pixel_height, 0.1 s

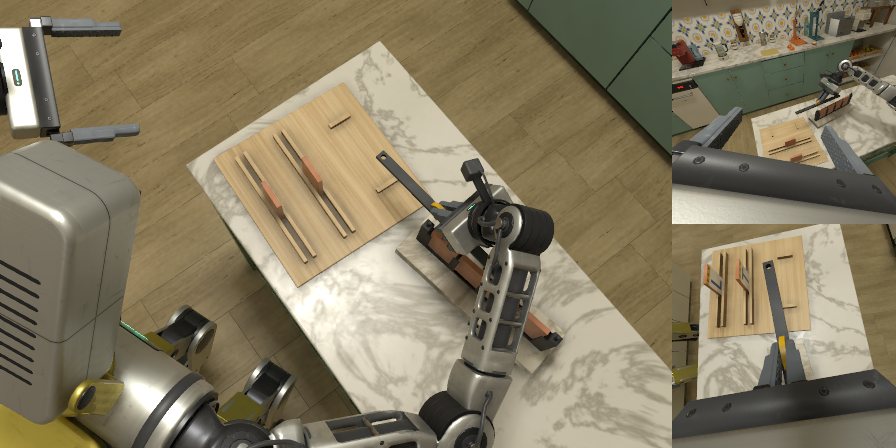R 171 937 325, -36 83 42, 75 0 66, 7. L -259 613 377, 87 40 30, 19 29 -94, 110. Base. Camera 1117, -1 95 31, 100 1 0

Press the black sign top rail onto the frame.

R461235180499497500493 L118079504500500500500 B500500500
